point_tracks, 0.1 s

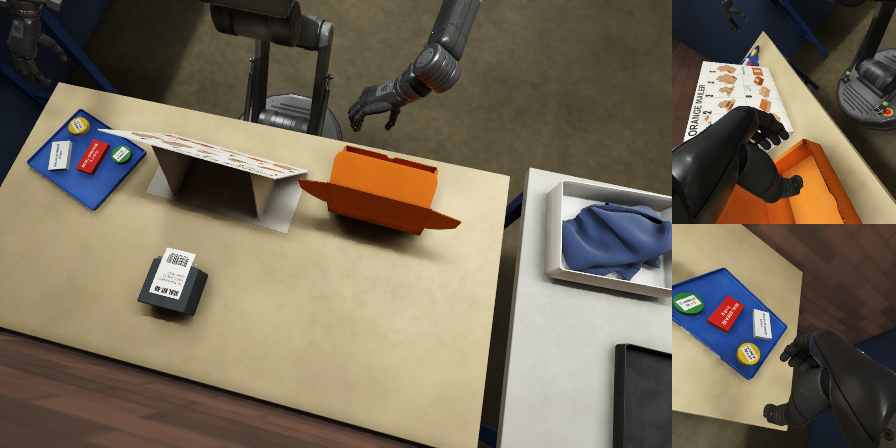R -764 -420 1071, 2 32 95, -43 86 -28, 62, tips 15 8 124, 21 85 126, 4 86 125, -13 86 122, -28 88 109. L 92 -244 951, -2 47 88, 96 24 -10, 52, tips 15 -14 124, 21 -80 125, 4 -81 125, -12 -81 121, -27 -83 109. Base. Camera 1818, -2 -32 -95
0: (17.6, 33.3, 0.957)
1: (61.7, 56.4, 1.082)
2: (42.5, 79.1, 1.059)
3: (0.015, 0.008, 0.124)
4: (0.021, 0.085, 0.126)
5: (0.004, 0.086, 0.125)
6: (-0.013, 0.086, 0.122)
7: (-0.028, 0.088, 0.109)
10: (379.6, 82.2, 0.845)
11: (388.2, 124.7, 0.947)
12: (358.9, 118.2, 0.954)
13: (0.015, -0.014, 0.124)
14: (0.021, -0.080, 0.125)
15: (0.004, -0.081, 0.125)
16: (-0.012, -0.081, 0.121)
17: (-0.027, -0.083, 0.109)
base: (0.000, 0.000, 0.000)

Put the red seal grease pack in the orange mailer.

0: (18.0, 32.7, 0.957)
1: (62.0, 56.0, 1.082)
2: (42.8, 78.7, 1.059)
3: (0.015, 0.009, 0.124)
5: (0.004, 0.086, 0.126)
6: (-0.013, 0.087, 0.122)
10: (380.3, 81.9, 0.845)
11: (388.7, 124.5, 0.947)
12: (359.5, 118.0, 0.955)
13: (0.015, -0.013, 0.124)
14: (0.021, -0.079, 0.125)
16: (-0.012, -0.082, 0.121)
17: (-0.027, -0.084, 0.109)
base: (0.005, -0.027, 0.011)
